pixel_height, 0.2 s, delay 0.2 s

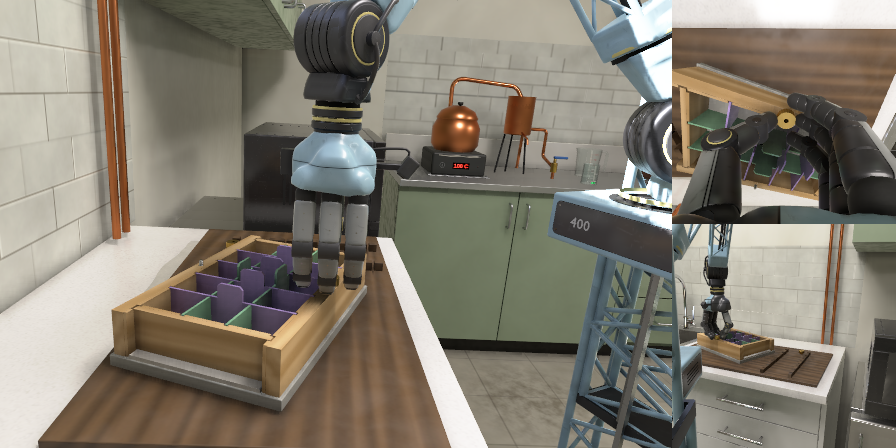R 3 222 590, 0 100 0, -2 0 -100, 23, tips 0 -21 175, 30 13 176, 0 25 179, -30 15 176. Camera 331, 2 26 96, 100 -6 0

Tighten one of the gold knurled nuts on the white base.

R329267112501563500502t500499500i500501500m500501500r500500500
